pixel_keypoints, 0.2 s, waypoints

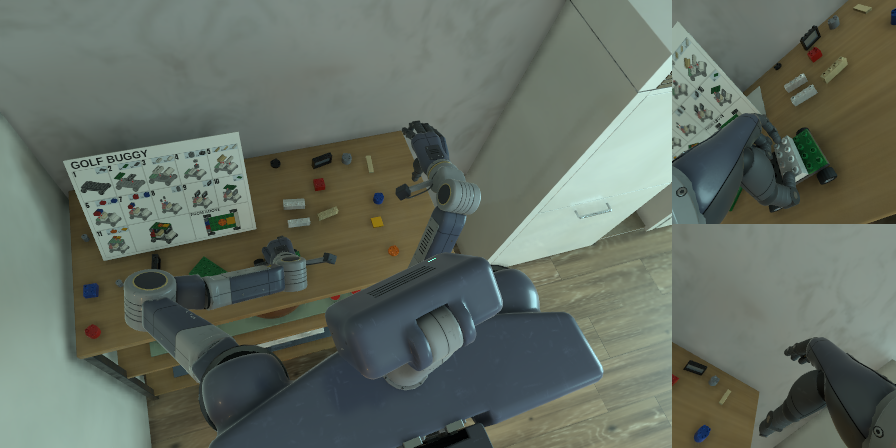R 182 -170 1172, -14 -3 99, -17 -98 -6, 96, tips 15 -12 123, 21 106 124, 4 106 125, -13 107 122, -28 104 102. L -136 107 1308, -9 47 88, 31 85 -42, 30, tips 16 -16 108, 16 -78 108, 7 -45 62, -10 -43 56, -22 -41 51. Base. Camera 1268, 9 -47 -88

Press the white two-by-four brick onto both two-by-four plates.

R590385500t500500500i500500500r500500500 L449530502450567505446549500t501494499i501506498m500500500r500500500l500500500 B500500500
